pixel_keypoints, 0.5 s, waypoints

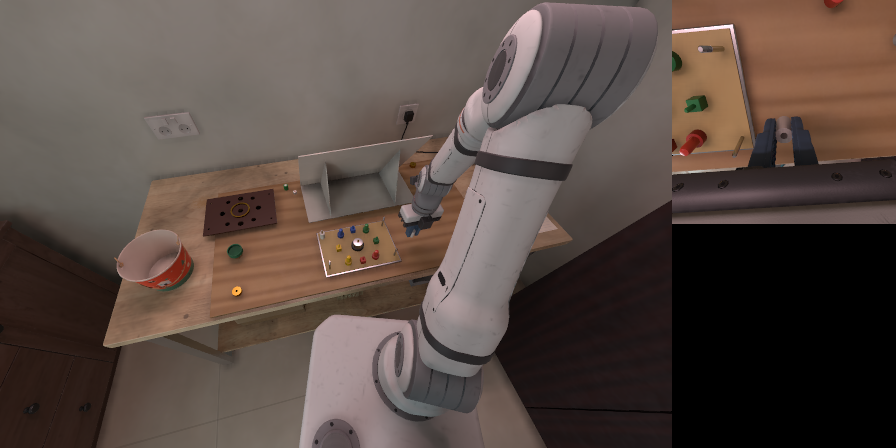R 243 25 778, 1 59 81, 97 -19 13, 15. Base. Head 5 54. Camera 1543, 0 -59 -81

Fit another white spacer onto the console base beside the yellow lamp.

R533488401526526415532524413 B500500500 E500500
